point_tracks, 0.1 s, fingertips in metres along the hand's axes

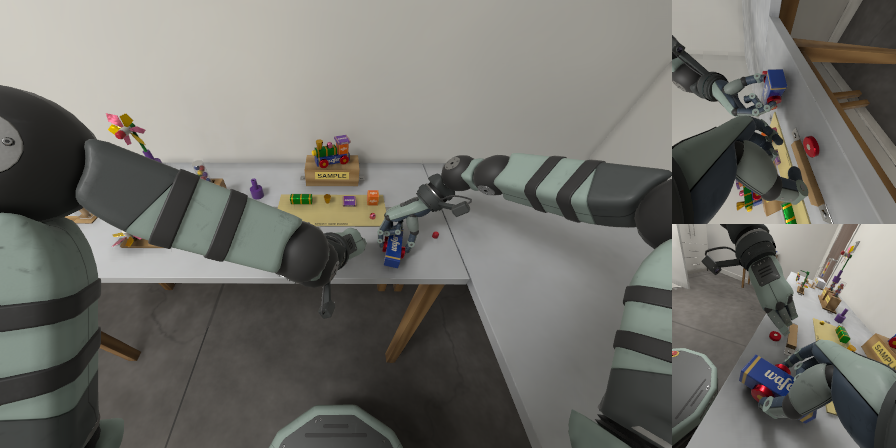R 131 48 557, -12 93 34, -96 -19 18, 28, tips 12 11 104, 13 66 105, 6 38 53, -8 36 47. L 7 58 544, -29 14 95, -88 34 -33, 23, tips 14 -15 91, 13 -64 91, 6 -37 62, -8 -34 56. Base. Head 0 47. Camera 474, 0 -68 -73
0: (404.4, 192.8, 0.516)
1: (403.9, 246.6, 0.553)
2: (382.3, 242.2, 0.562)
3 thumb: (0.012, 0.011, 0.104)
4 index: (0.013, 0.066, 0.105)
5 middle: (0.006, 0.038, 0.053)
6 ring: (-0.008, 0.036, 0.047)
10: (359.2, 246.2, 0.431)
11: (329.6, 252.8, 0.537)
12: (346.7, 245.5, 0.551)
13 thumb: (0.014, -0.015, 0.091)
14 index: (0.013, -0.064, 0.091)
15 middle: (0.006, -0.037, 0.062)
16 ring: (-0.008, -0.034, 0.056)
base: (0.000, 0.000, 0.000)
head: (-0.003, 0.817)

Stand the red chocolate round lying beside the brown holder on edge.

0: (404.1, 193.4, 0.517)
1: (400.2, 246.4, 0.555)
2: (385.3, 243.4, 0.562)
3 thumb: (0.013, 0.028, 0.102)
4 index: (0.015, 0.049, 0.102)
10: (359.3, 249.6, 0.437)
11: (330.0, 255.5, 0.543)
12: (346.8, 248.2, 0.557)
14 index: (0.013, -0.065, 0.092)
